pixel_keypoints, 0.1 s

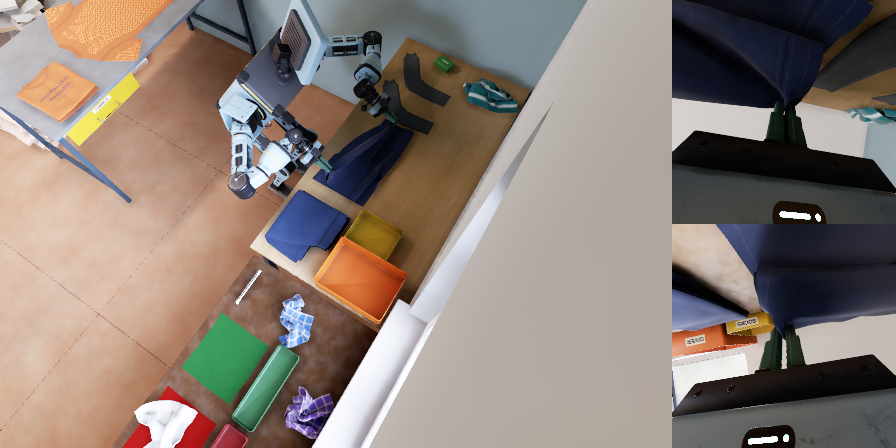R -35 -251 1857, 72 62 32, 54 -78 31, 8. L 278 -502 1969, 73 61 31, 53 -79 31, 3. Base. Camera 1725, -3 -39 -92

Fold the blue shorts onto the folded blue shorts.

R475390497493418497495415495 L542318496562340497558348495
